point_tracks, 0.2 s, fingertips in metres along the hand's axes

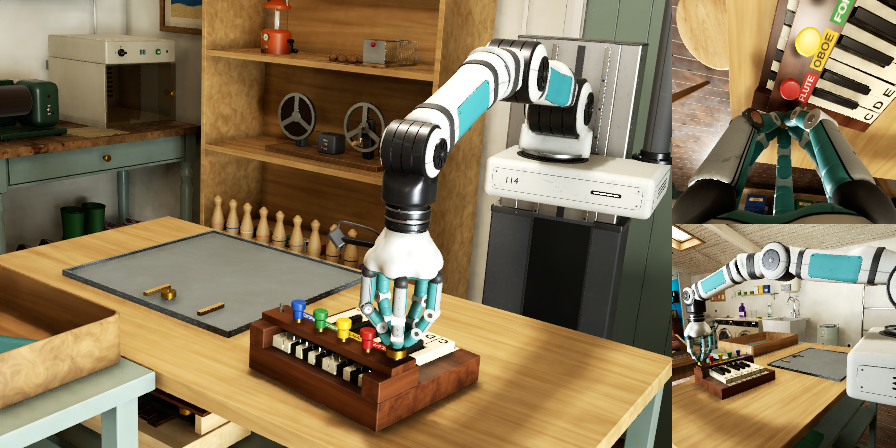R 83 148 1111, -6 96 26, 98 0 20, 9, tips 0 -12 147, 12 -4 147, 8 10 147, -7 10 147, -12 -4 147. Base. Camera 1358, 5 -96 -26
0: (403.7, 247.7, 1.079)
1: (386.1, 333.0, 1.108)
2: (407.2, 332.5, 1.114)
3 thumb: (0.000, -0.012, 0.147)
4 index: (0.012, -0.004, 0.147)
5 middle: (0.008, 0.010, 0.147)
6 ring: (-0.007, 0.010, 0.147)
7 little: (-0.012, -0.004, 0.147)
base: (0.000, 0.000, 0.000)

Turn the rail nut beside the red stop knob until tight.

0: (403.3, 248.1, 1.078)
1: (388.4, 335.2, 1.102)
2: (404.2, 331.3, 1.118)
3 thumb: (0.000, -0.012, 0.146)
4 index: (0.011, -0.004, 0.147)
5 middle: (0.007, 0.010, 0.147)
6 ring: (-0.008, 0.010, 0.147)
